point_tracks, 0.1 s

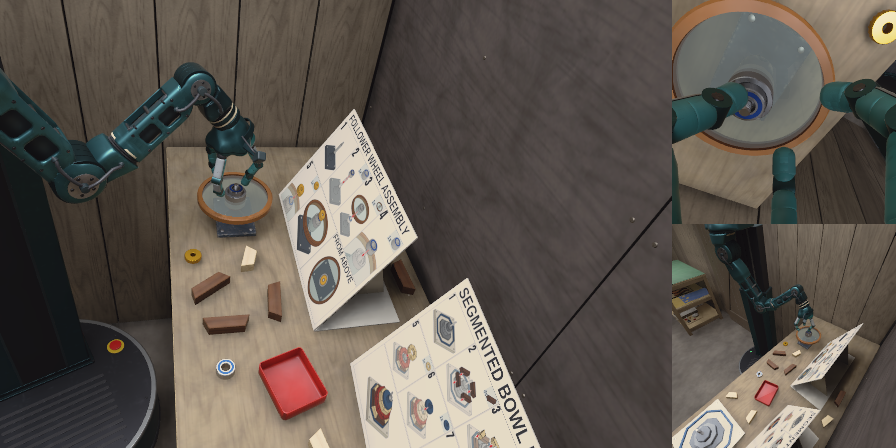R -236 -95 1125, -19 72 67, -94 6 -33, 57, tips 0 -37 152, 32 18 153, -32 18 153. Base. Camera 876, 18 -72 -67
0: (229.7, 133.5, 1.045)
1: (244.6, 179.0, 1.138)
2: (208.9, 180.0, 1.113)
3: (0.000, -0.037, 0.152)
4: (0.032, 0.018, 0.153)
5: (-0.032, 0.018, 0.153)
base: (0.000, 0.000, 0.000)

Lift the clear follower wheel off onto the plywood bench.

0: (237.6, 134.9, 1.082)
1: (251.4, 178.1, 1.176)
2: (217.4, 180.2, 1.149)
4: (0.032, 0.018, 0.152)
